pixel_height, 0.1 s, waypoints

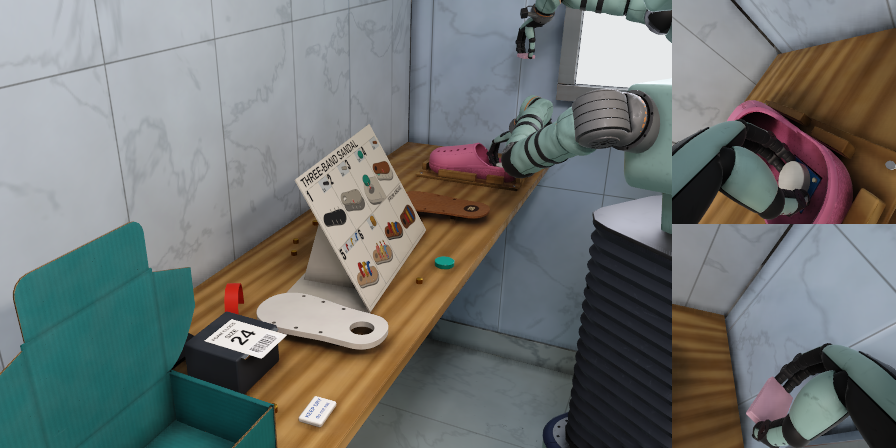R 545 337 1999, 0 100 0, -19 0 98, 41, tips 13 11 105, 20 64 105, 6 64 105. L 479 643 1905, 0 100 0, 73 0 -68, 28, tips 12 -19 104, 20 -59 105, 5 -60 106. Base. Camera 695, -1 40 92, 100 2 0

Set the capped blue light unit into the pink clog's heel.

R525052358500500500485t500511499i499496500m500494499 L501162054500500500486t501495499i500502500m500503499 B500499500
